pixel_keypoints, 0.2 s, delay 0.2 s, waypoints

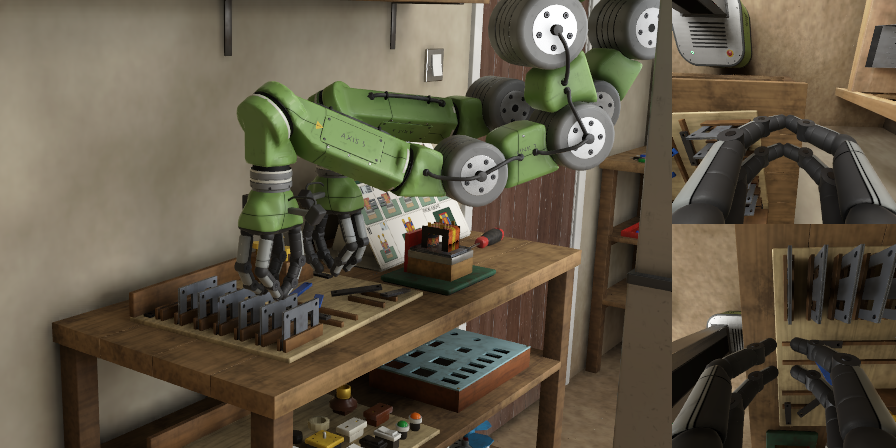R -5 66 1554, -1 97 22, -84 -13 52, 14, tips 18 -15 146, 18 15 146, -18 15 147, -18 -15 147. L -94 95 1366, -2 97 23, -59 18 -79, 0, tips 18 7 143, 18 -4 143, -18 -5 143, -18 5 143. Base. Camera 536, 2 -97 -22

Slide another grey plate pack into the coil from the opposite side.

R497451500506560499486555501t500500501i500500501m500500500r500500500 L435477500430600499439595499t500498499i500505498m500506497r500494497 B500500500
